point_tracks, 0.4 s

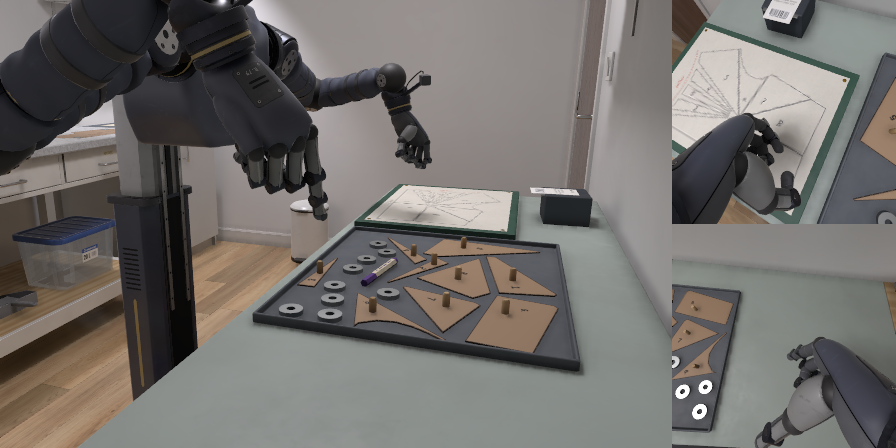R -60 -45 589, -8 67 74, 74 53 -41, 72, tips 15 -12 123, 15 106 124, 6 44 75, -10 40 66, -21 39 60. L 183 -140 1366, -21 94 -27, -75 -33 -57, 15, tips 17 -26 106, 18 -67 108, 6 -44 74, -10 -40 66, -22 -39 60. Base. Camera 363, 0 -97 -26
0: (279.1, 82.7, 0.500)
1: (248.7, 159.2, 0.607)
2: (310.0, 203.1, 0.570)
3: (0.015, -0.012, 0.123)
4: (0.015, 0.106, 0.124)
5: (0.006, 0.044, 0.075)
6: (-0.010, 0.040, 0.066)
7: (-0.021, 0.039, 0.060)
10: (418.2, 121.6, 1.398)
11: (405.0, 162.7, 1.356)
12: (414.6, 168.2, 1.376)
13: (0.017, -0.026, 0.106)
14: (0.018, -0.067, 0.108)
15: (0.006, -0.044, 0.074)
16: (-0.010, -0.040, 0.066)
17: (-0.022, -0.039, 0.060)
base: (0.000, 0.000, 0.000)

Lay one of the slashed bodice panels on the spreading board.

0: (279.2, 83.1, 0.500)
1: (248.7, 159.5, 0.607)
2: (310.1, 203.4, 0.570)
5: (0.006, 0.043, 0.075)
10: (431.1, 124.4, 1.354)
11: (415.0, 168.5, 1.327)
12: (424.2, 172.7, 1.339)
13: (0.017, -0.030, 0.105)
14: (0.018, -0.060, 0.106)
15: (0.007, -0.043, 0.073)
16: (-0.010, -0.040, 0.065)
17: (-0.021, -0.039, 0.060)
